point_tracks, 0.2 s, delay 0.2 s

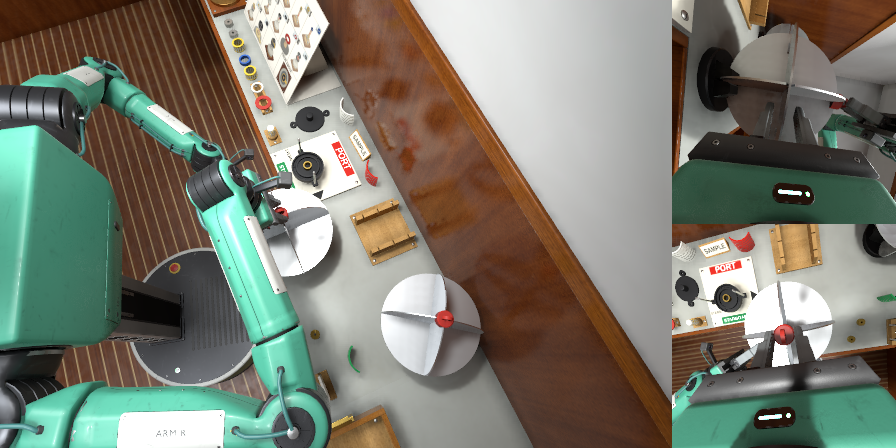R -123 -27 795, 33 15 93, 39 88 -28, 30. L -189 -42 949, 74 64 -20, 1 -31 -95, 30. Base. Camera 1021, 1 -32 -95
0: (246.2, 198.2, 0.683)
1: (273.1, 200.4, 0.802)
2: (281.2, 220.6, 0.788)
10: (228.3, 177.6, 0.974)
11: (258.8, 203.0, 0.926)
12: (262.3, 210.0, 0.973)
base: (0.000, 0.000, 0.000)

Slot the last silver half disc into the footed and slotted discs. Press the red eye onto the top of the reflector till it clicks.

0: (234.5, 190.5, 0.611)
1: (266.0, 194.1, 0.730)
2: (274.8, 216.2, 0.716)
10: (212.5, 153.5, 0.958)
11: (244.6, 181.1, 0.923)
12: (247.2, 187.7, 0.971)
